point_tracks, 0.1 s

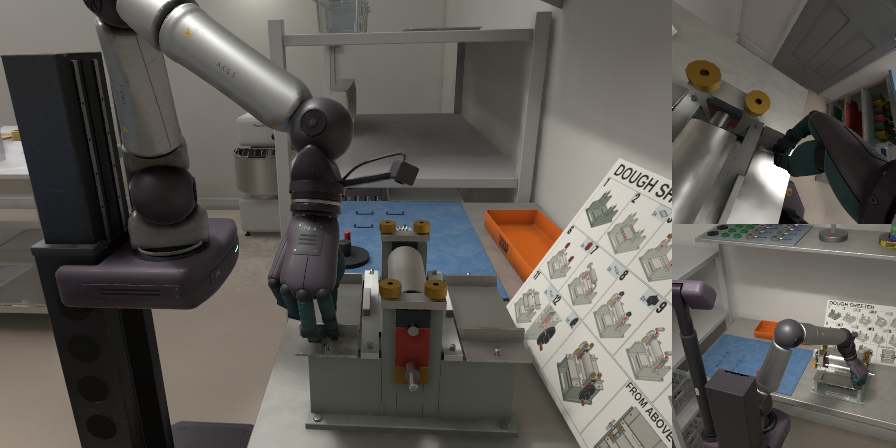R -11 125 611, 8 84 54, -23 54 -81, 1, tips 15 37 125, 24 51 126, 6 54 124, -10 43 56, -22 42 51. Base. Camera 439, -2 -94 -34
0: (315.5, 245.1, 0.547)
1: (327.8, 319.5, 0.620)
2: (323.7, 331.5, 0.603)
3: (0.015, 0.037, 0.125)
4: (0.024, 0.051, 0.126)
5: (0.006, 0.054, 0.124)
6: (-0.010, 0.043, 0.056)
7: (-0.022, 0.042, 0.051)
base: (0.000, 0.000, 0.000)

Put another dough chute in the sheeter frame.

0: (315.2, 244.8, 0.546)
1: (328.0, 317.5, 0.622)
2: (322.8, 332.9, 0.600)
3: (0.015, 0.033, 0.125)
4: (0.025, 0.056, 0.127)
5: (0.006, 0.058, 0.124)
